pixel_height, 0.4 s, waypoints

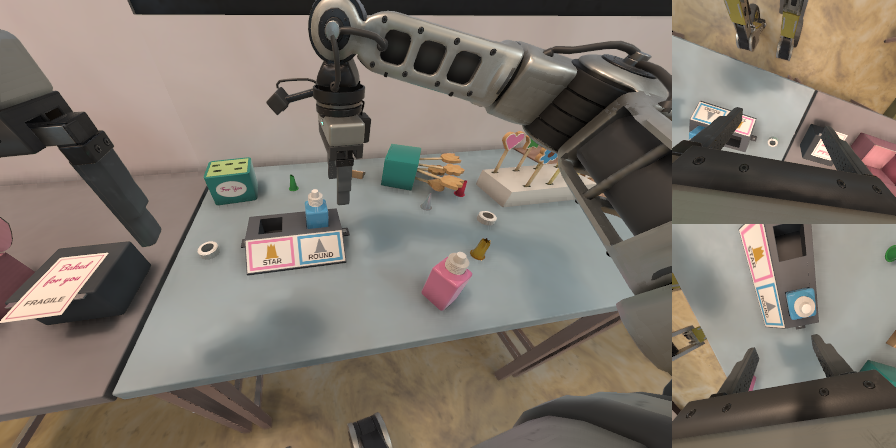R 4 215 344, 0 100 1, -19 -1 98, 74. L -212 124 115, 0 100 0, -96 0 -28, 110. Base. Head -16 42. Camera 378, 0 67 74, 100 0 0

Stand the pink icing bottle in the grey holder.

R423204184499491499500 L052242255 B500500500
